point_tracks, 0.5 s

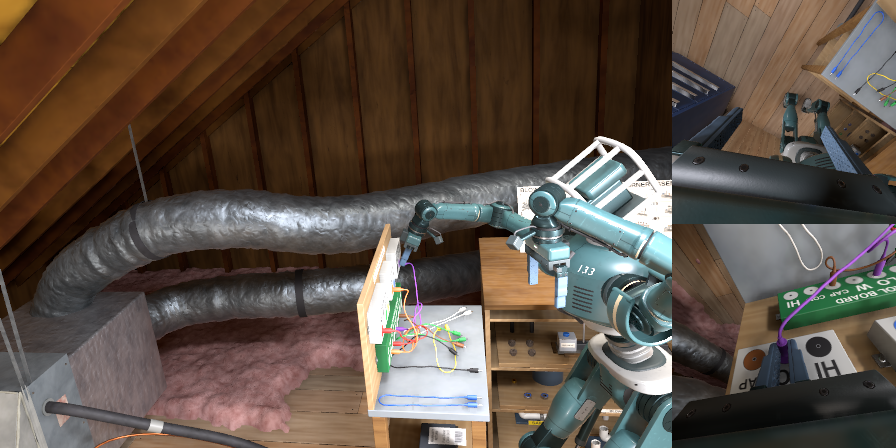R 240 133 2026, -33 86 38, -20 33 -92, 12. L 463 146 1247, 11 94 32, -14 -31 94, 110. Base. Camera 1038, -11 -94 -32
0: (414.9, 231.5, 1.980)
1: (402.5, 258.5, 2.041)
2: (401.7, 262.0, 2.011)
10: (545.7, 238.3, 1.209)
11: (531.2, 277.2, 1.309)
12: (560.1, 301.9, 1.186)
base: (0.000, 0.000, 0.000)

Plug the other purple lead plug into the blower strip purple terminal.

0: (413.1, 231.8, 1.982)
1: (401.2, 259.6, 2.037)
2: (400.7, 261.8, 2.018)
10: (544.5, 238.5, 1.209)
11: (530.3, 277.4, 1.309)
12: (559.1, 302.1, 1.187)
